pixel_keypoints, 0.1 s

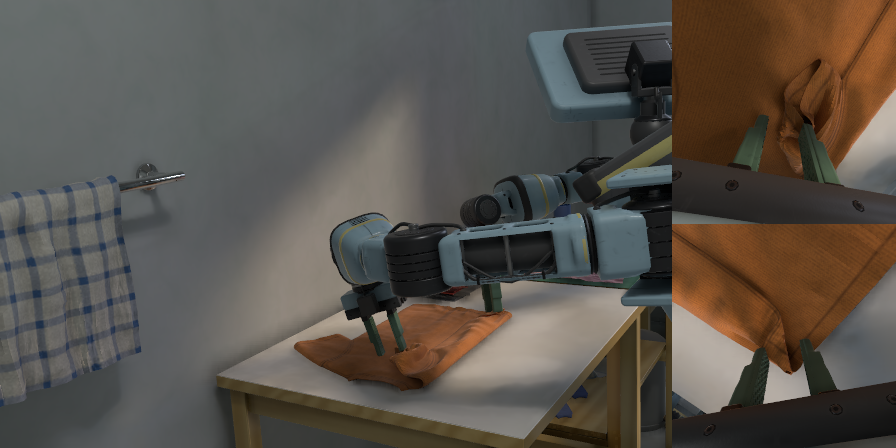R 341 179 1655, 12 99 -11, -16 12 98, 35. L 103 232 1450, 34 94 7, 88 -28 -39, 34. Base. Camera 1280, -7 -98 -18

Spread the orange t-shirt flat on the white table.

R648539500659621504650620504 L532591500563677502537683502 B500500500
